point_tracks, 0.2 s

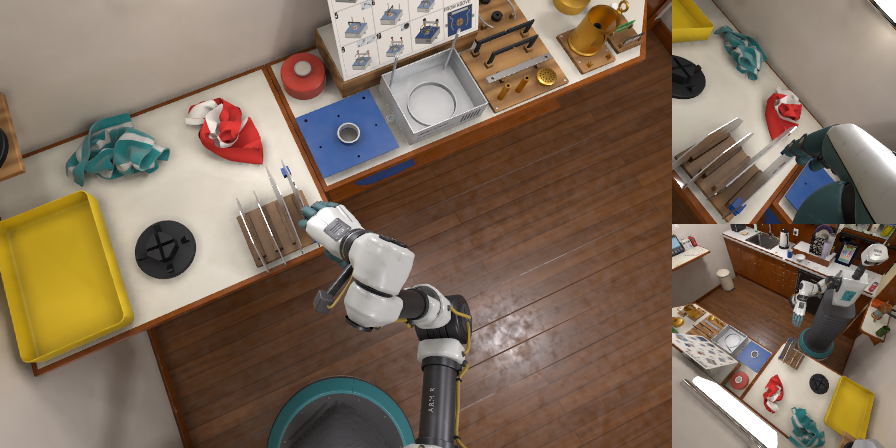R -22 36 831, -4 24 97, -68 -72 14, 96, tips 15 -12 123, 21 106 124, 4 106 125, -13 107 122, -28 104 102. Base. Camera 1133, 0 -28 -96
0: (324.9, 228.1, 0.714)
1: (344.4, 264.8, 0.823)
2: (303.0, 220.3, 0.839)
3: (0.015, -0.012, 0.123)
4: (0.021, 0.106, 0.124)
5: (0.004, 0.106, 0.125)
6: (-0.013, 0.107, 0.122)
7: (-0.028, 0.104, 0.102)
base: (0.000, 0.000, 0.000)

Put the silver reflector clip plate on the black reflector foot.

0: (325.8, 227.6, 0.715)
1: (344.9, 264.5, 0.823)
2: (303.5, 219.9, 0.840)
base: (-0.002, 0.013, 0.021)
